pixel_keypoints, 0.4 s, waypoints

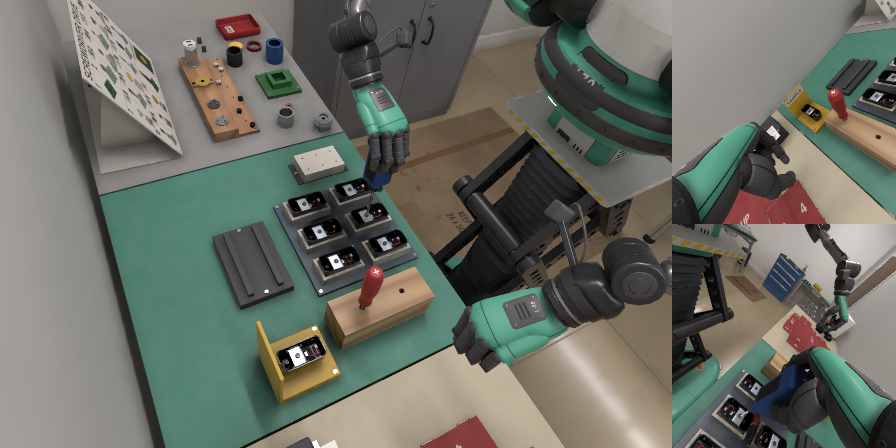R 89 -122 834, -5 68 73, 56 62 -54, 36, tips 14 20 124, 21 71 125, 4 71 125, -13 68 122, -28 67 109. L 189 162 624, -11 59 80, 97 -9 21, 4, tips 15 -33 124, 16 -60 125, 7 -44 74, -10 -40 66, -22 -39 60. Base. Camera 1584, 11 -59 -80

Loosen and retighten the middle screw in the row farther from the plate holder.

R556317504541392499554410509t503543483i499476492m501487496r501494499l500500500 L670614501644673500625677499t500500500i500499501m500500500r500500500l500500500 B500500500
